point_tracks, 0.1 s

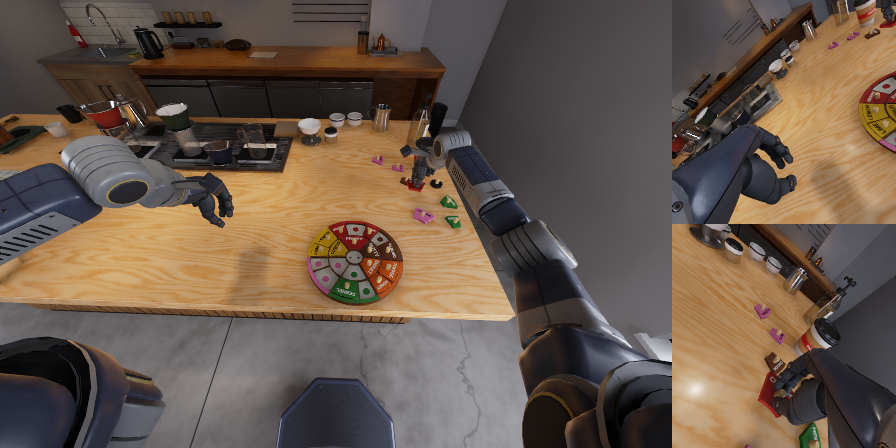R 286 -148 792, 0 65 76, 11 -76 64, 6, tips 15 35 125, 24 57 126, 6 56 126, -10 40 65, -21 39 58. L -259 -15 510, 0 65 76, -5 76 -65, 15, tips 15 -32 125, 24 -62 126, 6 -61 125, -9 -40 66, -21 -39 59. Base. Camera 1531, 0 -65 -76
0: (426.4, 150.7, 0.701)
1: (416.4, 183.5, 0.784)
2: (415.5, 178.7, 0.801)
3: (0.015, 0.035, 0.125)
4: (0.024, 0.057, 0.126)
5: (0.006, 0.056, 0.126)
6: (-0.010, 0.040, 0.065)
7: (-0.021, 0.039, 0.058)
10: (196.7, 173.1, 0.419)
11: (218.6, 222.0, 0.499)
12: (224.4, 210.7, 0.522)
13: (0.015, -0.032, 0.125)
14: (0.024, -0.062, 0.126)
15: (0.006, -0.061, 0.125)
16: (-0.009, -0.040, 0.066)
17: (-0.021, -0.039, 0.059)
base: (0.000, 0.000, 0.000)

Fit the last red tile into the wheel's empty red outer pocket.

0: (424.9, 151.1, 0.697)
1: (414.9, 183.7, 0.781)
2: (414.1, 179.5, 0.796)
3: (0.015, 0.037, 0.124)
4: (0.023, 0.057, 0.126)
5: (0.006, 0.054, 0.125)
7: (-0.021, 0.039, 0.059)
17: (-0.021, -0.039, 0.060)
